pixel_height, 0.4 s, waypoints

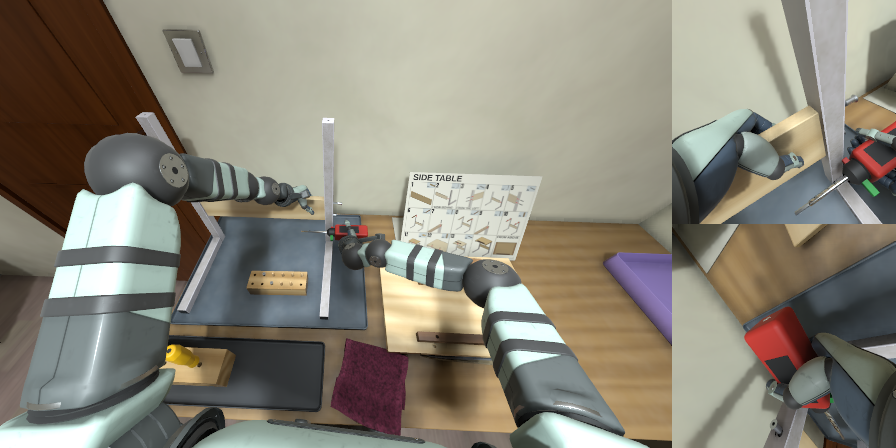R 43 583 500, -14 -6 99, -1 100 6, 12, tips 12 23 101, 17 50 103, 3 45 102, -10 53 99. L -71 515 515, 47 88 -2, -6 1 -100, 9, tips 12 -22 104, 17 -44 105, 3 -43 105, -11 -44 102. Base. Head 6 48. Camera 698, 1 76 65, 100 -1 0

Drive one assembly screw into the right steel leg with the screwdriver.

R345224116500500500488t507540479i500481492m501492496r500496498 L311206184499499500491t510451467i500522487m502523483r501504498 B500500500
